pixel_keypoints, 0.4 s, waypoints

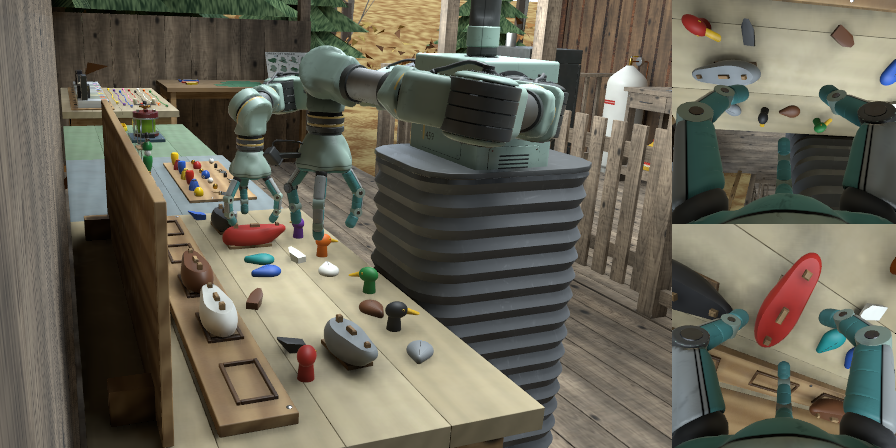R -195 -21 1580, -4 96 28, 35 28 -90, 87, tips 0 -52 146, 45 26 147, -44 26 147. L -23 -3 1151, -4 96 28, -82 -19 54, 88, tips 0 52 147, 45 -26 147, -45 -26 147. Base. Camera 507, 4 -96 -28

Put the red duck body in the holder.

R414441510408507512419528509t500500500i500500500m500500500 L488389500458487501513506499t500500500i500500500m500500500 B500500500
